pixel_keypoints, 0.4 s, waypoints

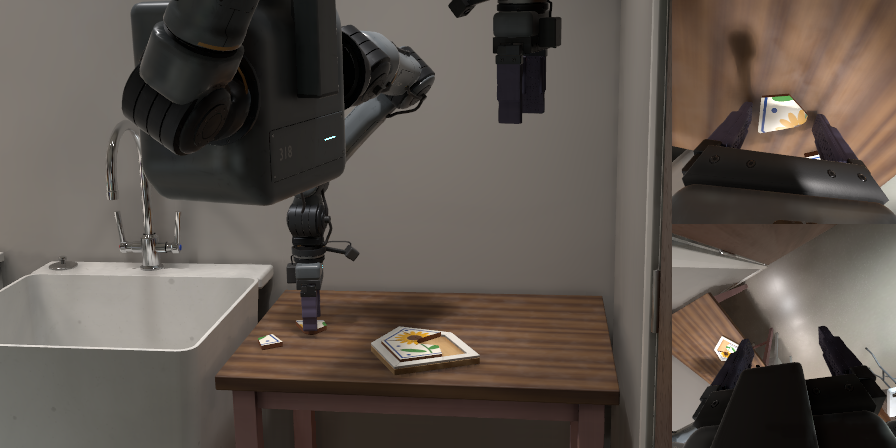R 238 -147 1354, 4 97 22, -43 22 -87, 94. L -49 193 2176, 4 98 22, -5 22 -97, 85. Base. Camera 1496, -4 -97 -22

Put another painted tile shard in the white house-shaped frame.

R684185500 L472559501474651507477634495 B500500500
